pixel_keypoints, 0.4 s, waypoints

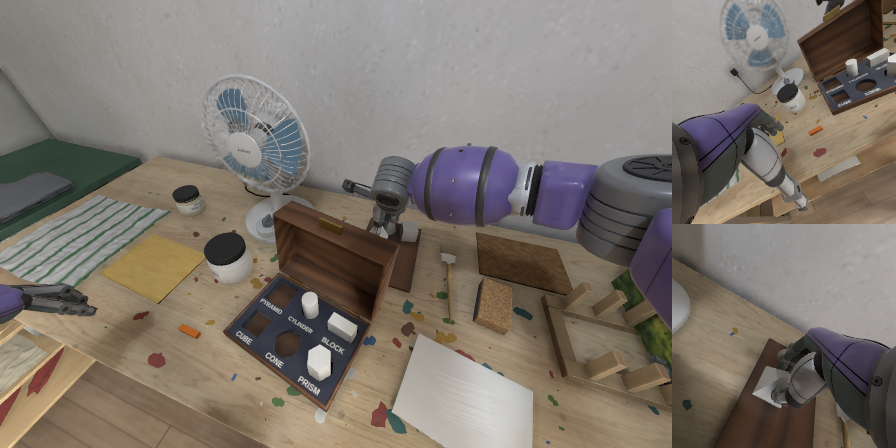R 111 14 643, -10 77 63, 41 -55 73, 26, tips 15 25 124, 24 65 125, 7 66 125, -10 43 56. L -389 163 331, 0 73 68, -29 65 -70, 96, tips 15 12 123, 21 -106 124, 4 -106 125, -13 -107 122. Base. Head 0 43. Camera 670, 0 -73 -68

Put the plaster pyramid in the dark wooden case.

R557353251540446288545435280t501513497i499494499m499494498r500500500 L124613500 B500500500
